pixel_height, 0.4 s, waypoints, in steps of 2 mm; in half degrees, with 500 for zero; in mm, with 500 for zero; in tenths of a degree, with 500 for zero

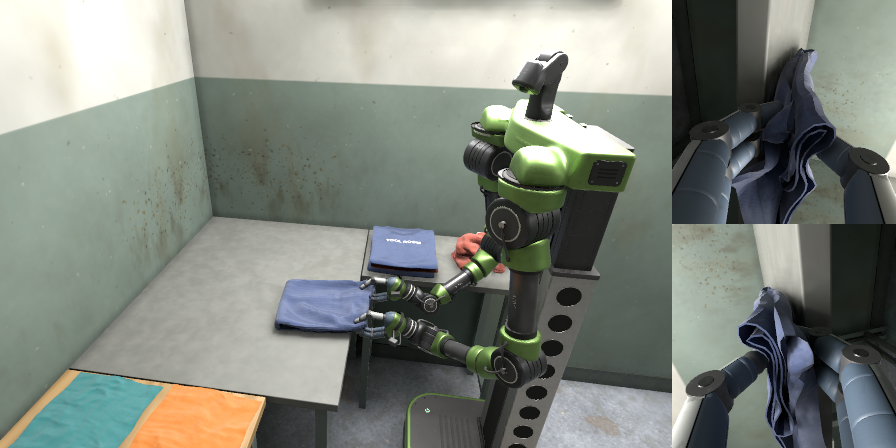R 120 914 1247, -97 18 15, 17 98 -8, 3, tips 0 -10 146, 12 9 147, -12 9 147. L 91 915 1054, -97 18 15, -18 -98 -1, 5, tips 0 14 146, 12 -8 147, -12 -9 146. Base. Camera 1760, 1 46 89, 100 -2 0

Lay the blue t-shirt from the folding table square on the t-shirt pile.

R360270464489502448497t500533479i500475486m500473485 L354304464496498447495t500467480i500526486m500524487 B500500500
